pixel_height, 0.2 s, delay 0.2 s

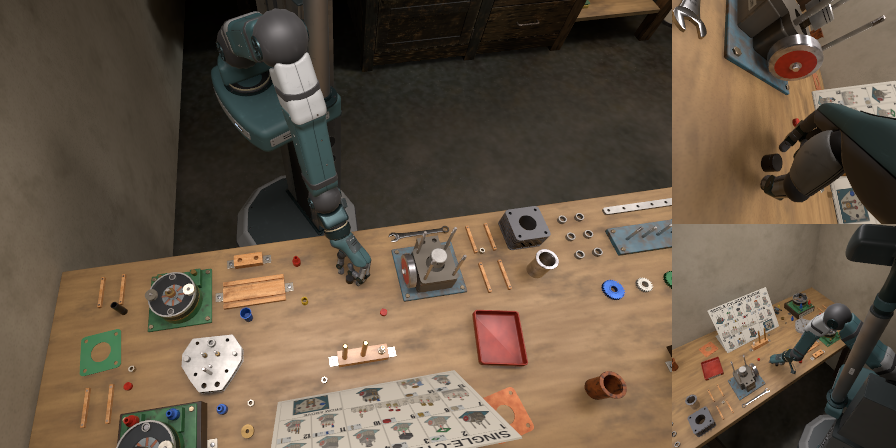R 29 990 403, -18 94 -30, 81 -3 -59, 24, tips 15 20 124, 15 74 125, 6 43 74. Base. Camera 1014, -1 87 49, 100 1 0

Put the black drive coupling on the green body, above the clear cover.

R349276024516527484495t500503500i500497499m500500500 B500500500
